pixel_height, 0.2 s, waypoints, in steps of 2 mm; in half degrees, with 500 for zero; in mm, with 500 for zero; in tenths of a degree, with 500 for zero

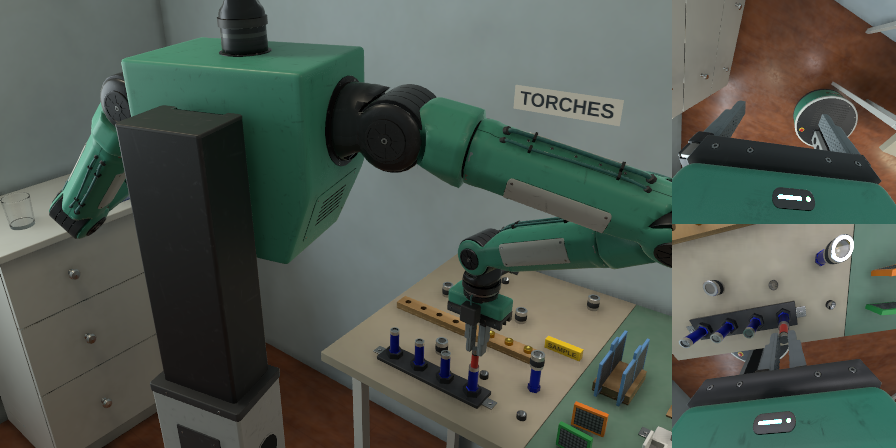R 243 759 990, -1 100 0, 75 1 -66, 13. L -391 668 1564, 0 100 0, 89 0 -45, 110. Base. Camera 1661, -2 44 90, 100 4 0

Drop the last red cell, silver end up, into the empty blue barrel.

R474353442500500500496 L199195497500500500500 B500500500
